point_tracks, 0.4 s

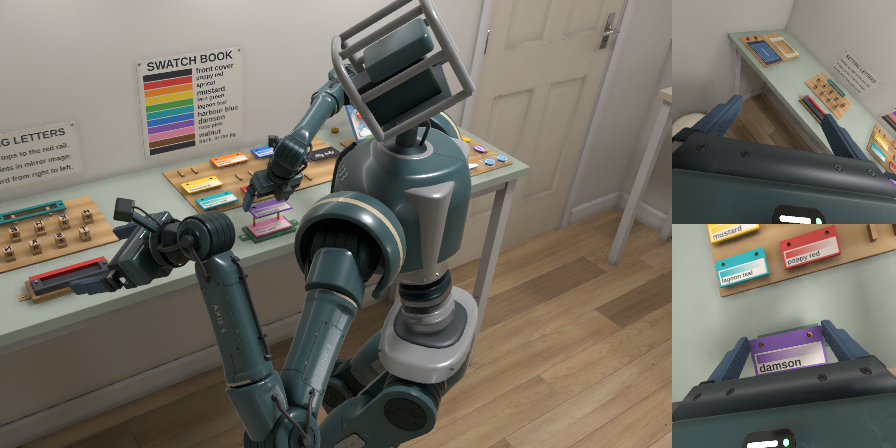R -169 -57 1639, -34 47 81, 83 -26 50, 99. L -351 52 1014, -85 17 50, 29 -64 71, 110. Base. Camera 934, 7 -84 -54
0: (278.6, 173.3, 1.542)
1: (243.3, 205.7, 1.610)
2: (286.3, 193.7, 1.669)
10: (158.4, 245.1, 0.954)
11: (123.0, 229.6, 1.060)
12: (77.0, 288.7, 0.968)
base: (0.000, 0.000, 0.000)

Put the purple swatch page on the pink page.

0: (278.7, 175.3, 1.545)
1: (245.9, 206.8, 1.617)
2: (284.1, 196.1, 1.669)
